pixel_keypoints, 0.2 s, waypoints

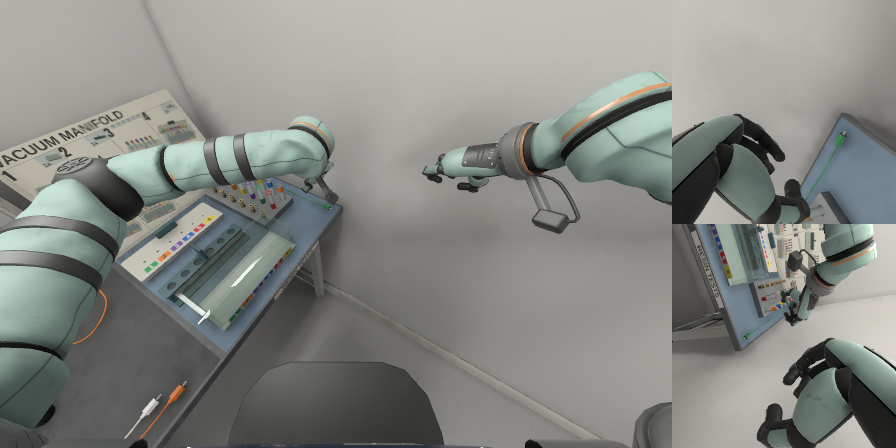R 199 -71 395, 22 19 96, -90 -34 27, 14, tips 14 21 91, 14 58 92, 6 36 62. L -56 -96 545, -38 43 82, -50 65 -57, 13, tips 14 -21 90, 14 -58 92, 5 -36 62. Base. Head 0 46. Camera 1390, 0 -62 -78

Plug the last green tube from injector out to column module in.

R636388499620442501603436498t500500500i500500500m500500499 L497402610475450591484437594t500500501i500500500m500500500 B500500500
